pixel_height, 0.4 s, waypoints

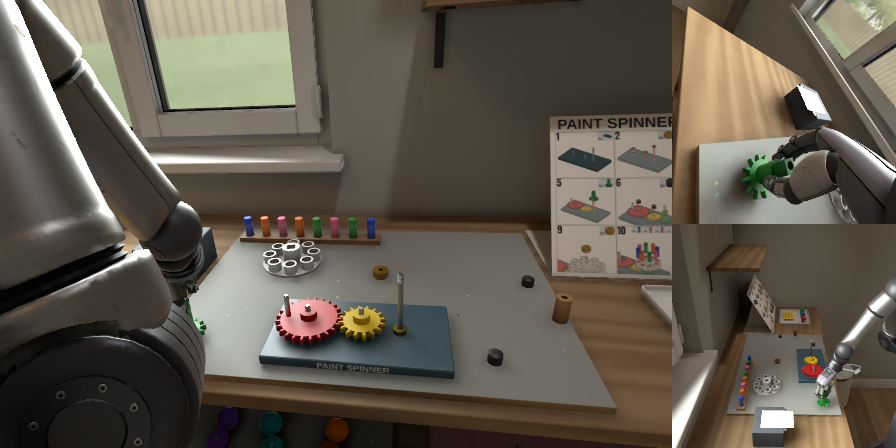R -256 371 501, 0 100 0, -43 0 90, 17, tips 13 24 104, 20 53 105, 6 54 105, -8 35 48. Base. Camera 435, -3 43 90, 100 6 0

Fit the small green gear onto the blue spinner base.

R204280116500500499485t501510498i499495499m500497498r500500500 B500500500
